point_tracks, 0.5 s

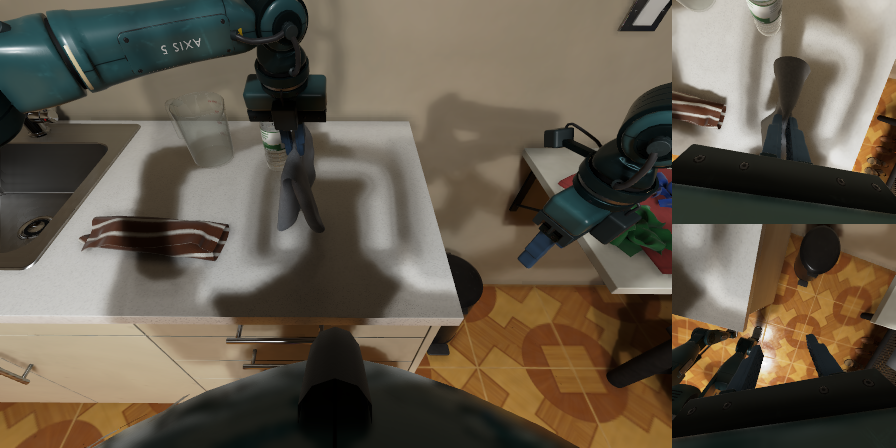R 302 35 459, -1 60 80, 87 -38 30, 61. L -69 -131 538, 0 50 86, 100 1 -1, 8. Base. Head 0 48. Camera 1408, 0 -67 -74
0: (600.8, 190.2, 0.363)
1: (525.1, 258.7, 0.447)
2: (563.0, 236.0, 0.471)
10: (284.0, 82.8, 0.434)
11: (302.3, 145.6, 0.538)
12: (285.7, 145.5, 0.538)
base: (0.000, 0.000, 0.000)
head: (-0.002, 0.837)

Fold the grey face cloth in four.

0: (600.8, 190.2, 0.363)
1: (525.2, 258.8, 0.447)
2: (563.1, 236.0, 0.471)
10: (259.6, 71.0, 0.464)
11: (281.0, 132.6, 0.568)
12: (266.6, 132.5, 0.568)
